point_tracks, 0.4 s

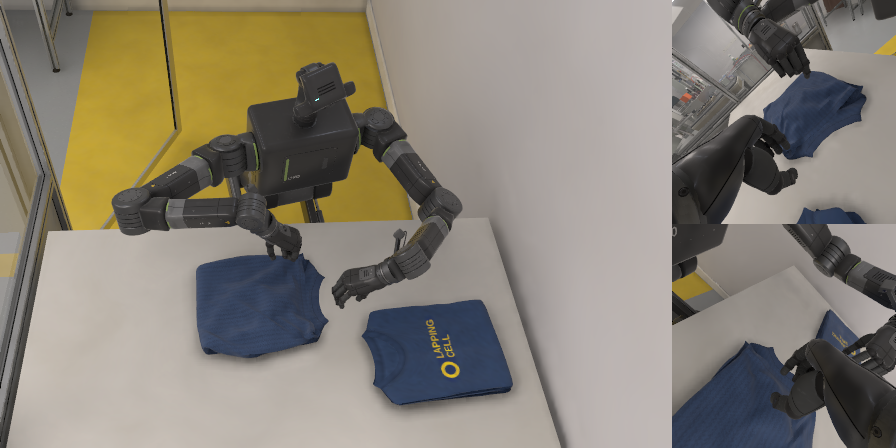R -144 84 1920, -18 67 72, 95 -6 30, 17, tips 15 24 124, 15 69 125, 7 44 74, -10 40 66, -21 39 60. L 37 186 1865, -22 64 73, 98 15 16, 30, tips 15 -24 124, 21 -69 126, 4 -69 125, -13 -70 122, -28 -72 109. Base. Camera 2465, 8 -65 -76
0: (287.1, 224.2, 1.834)
1: (274.1, 255.0, 1.914)
2: (287.7, 254.0, 1.925)
3: (0.015, 0.024, 0.124)
4: (0.015, 0.069, 0.125)
5: (0.007, 0.044, 0.074)
6: (-0.010, 0.040, 0.066)
7: (-0.021, 0.039, 0.060)
10: (360.9, 267.4, 1.777)
11: (358.9, 296.5, 1.869)
12: (340.1, 294.0, 1.861)
13: (0.015, -0.024, 0.124)
14: (0.021, -0.069, 0.126)
15: (0.004, -0.069, 0.125)
16: (-0.013, -0.070, 0.122)
17: (-0.028, -0.072, 0.109)
base: (0.000, 0.000, 0.000)

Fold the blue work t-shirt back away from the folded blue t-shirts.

0: (283.0, 238.1, 1.804)
1: (270.9, 269.2, 1.884)
2: (285.0, 268.8, 1.893)
4: (0.015, 0.070, 0.125)
5: (0.006, 0.043, 0.074)
10: (364.6, 250.4, 1.811)
11: (364.0, 279.6, 1.904)
12: (345.4, 278.4, 1.895)
14: (0.021, -0.069, 0.125)
15: (0.004, -0.070, 0.125)
